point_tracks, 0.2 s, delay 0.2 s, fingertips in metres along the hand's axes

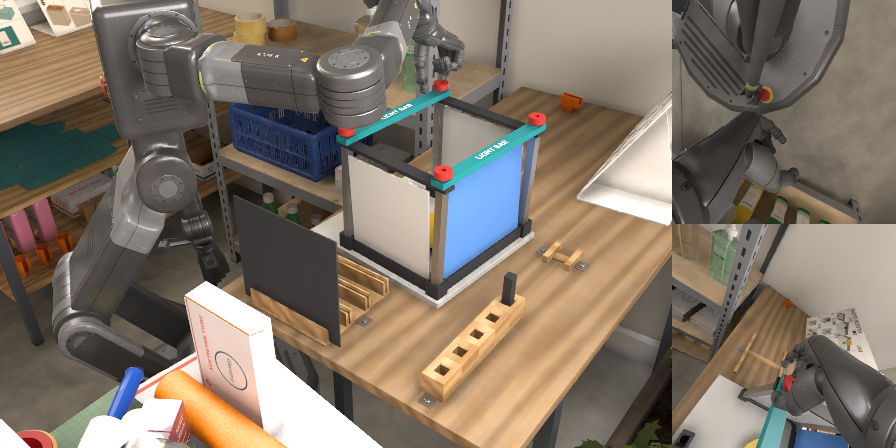R 194 -283 1408, 4 83 56, 72 -41 56, 25, tips 13 20 124, 15 76 125, 6 44 74, -10 40 66, -21 39 60. L -361 139 2051, -7 16 98, -33 -93 13, 27, tips 15 -17 124, 15 -76 126, 7 -44 74, -10 -40 66, -21 -39 59. Base. Camera 1629, -5 -83 -56
0: (434.7, 21.6, 1.341)
1: (424.8, 84.4, 1.395)
2: (439.3, 77.8, 1.420)
3 thumb: (0.013, 0.020, 0.124)
4 index: (0.015, 0.076, 0.125)
5 middle: (0.006, 0.044, 0.074)
6 ring: (-0.010, 0.040, 0.066)
7 little: (-0.021, 0.039, 0.060)
10: (206.1, 266.7, 1.933)
11: (208.2, 263.2, 2.054)
12: (213.3, 278.5, 2.048)
13 thumb: (0.015, -0.017, 0.124)
14 index: (0.015, -0.076, 0.126)
15 middle: (0.007, -0.044, 0.074)
16 ring: (-0.010, -0.040, 0.066)
17 little: (-0.021, -0.039, 0.059)
base: (0.000, 0.000, 0.000)

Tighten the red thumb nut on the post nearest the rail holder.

0: (438.3, 16.3, 1.329)
1: (426.9, 80.7, 1.380)
2: (444.3, 72.9, 1.410)
3 thumb: (0.005, 0.011, 0.124)
7 little: (-0.021, 0.039, 0.059)
10: (206.2, 266.7, 1.932)
11: (208.3, 263.2, 2.054)
12: (213.3, 278.5, 2.048)
14 index: (0.015, -0.075, 0.126)
16 ring: (-0.010, -0.040, 0.065)
base: (0.000, 0.000, -0.001)
